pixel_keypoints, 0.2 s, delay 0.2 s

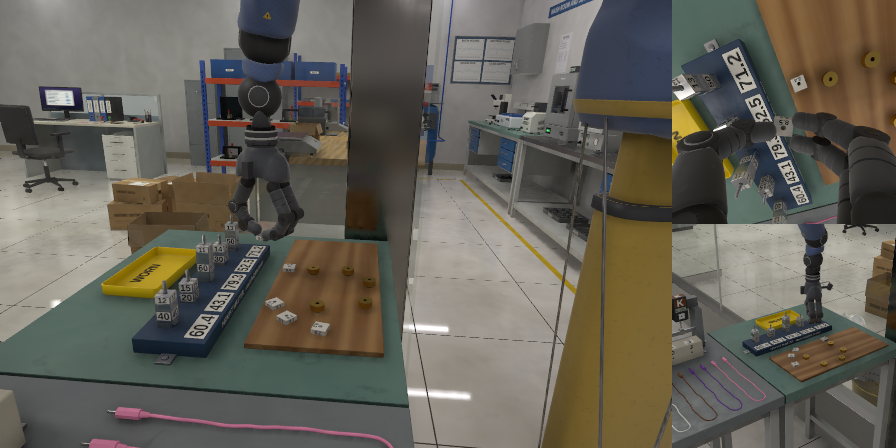R -141 23 818, -2 95 31, 87 17 -46, 16, tips 0 -21 159, 15 18 160, -15 18 160. Base. Camera 373, 3 -95 -31

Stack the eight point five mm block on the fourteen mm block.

R385412516383501505393502524t500509496i500493497m500493497 B500500500
